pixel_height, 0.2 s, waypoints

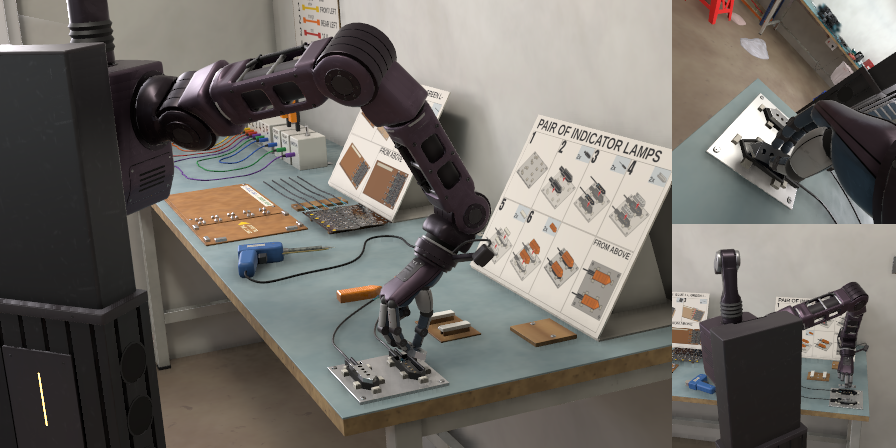R 62 567 1413, 0 100 0, -94 0 -33, 8, tips 11 27 104, 19 46 104, 5 49 104, -8 36 47, -18 35 43. Base. Camera 615, -2 26 96, 100 7 0

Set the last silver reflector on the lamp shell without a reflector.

R407342048501505494492t503516495i499494498m500494498r500500500l500500500 B500500500
